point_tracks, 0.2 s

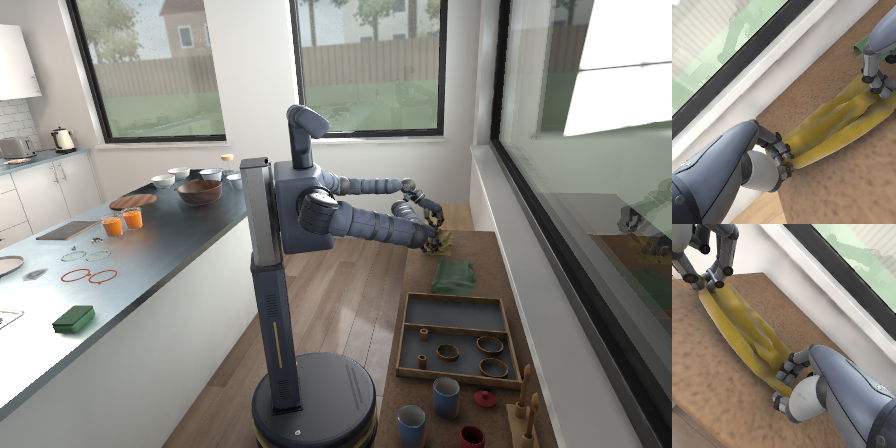R 383 106 1691, 11 92 37, 99 -8 -10, 17, tips 16 33 123, 23 65 125, 6 66 124, -10 40 65, -22 39 59. L 451 11 1854, 19 93 31, -90 3 44, 0, tips 16 -43 122, 24 -56 124, 6 -55 124, -10 -43 56, -22 -42 51. Base. Camera 768, -7 -93 -37
0: (425.9, 221.9, 1.646)
1: (422.3, 248.8, 1.692)
2: (431.3, 248.1, 1.689)
3: (0.016, 0.033, 0.123)
4: (0.023, 0.065, 0.125)
5: (0.006, 0.066, 0.124)
6: (-0.010, 0.040, 0.065)
7: (-0.022, 0.039, 0.059)
10: (430.6, 200.5, 1.816)
11: (431.4, 225.5, 1.858)
12: (435.8, 225.3, 1.849)
13: (0.016, -0.043, 0.122)
14: (0.024, -0.056, 0.124)
15: (0.006, -0.055, 0.124)
16: (-0.010, -0.043, 0.056)
17: (-0.022, -0.042, 0.051)
base: (0.000, 0.000, 0.000)

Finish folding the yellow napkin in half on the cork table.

0: (425.8, 222.5, 1.647)
1: (424.4, 249.2, 1.693)
2: (429.5, 248.8, 1.690)
3: (0.017, 0.048, 0.118)
4: (0.022, 0.057, 0.123)
5: (0.006, 0.059, 0.122)
6: (-0.010, 0.040, 0.063)
7: (-0.021, 0.040, 0.057)
13: (0.016, -0.048, 0.121)
14: (0.023, -0.052, 0.123)
15: (0.006, -0.052, 0.123)
16: (-0.011, -0.042, 0.056)
17: (-0.021, -0.041, 0.051)
